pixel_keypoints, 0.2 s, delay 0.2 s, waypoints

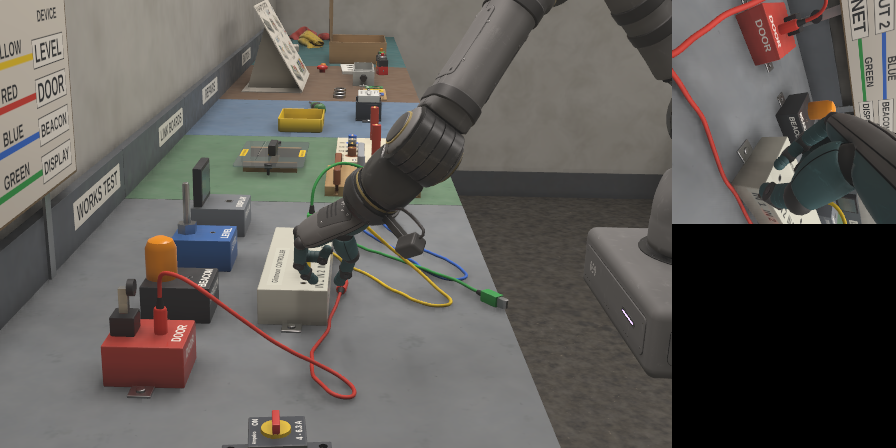R -12 61 1018, 3 71 71, -100 -4 9, 9, tips 13 24 104, 13 54 105, 6 37 62. Base. Camera 1290, 1 -96 -29

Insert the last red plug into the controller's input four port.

R484542518500647516479645517t500500500i500500500m500500500 B500500500
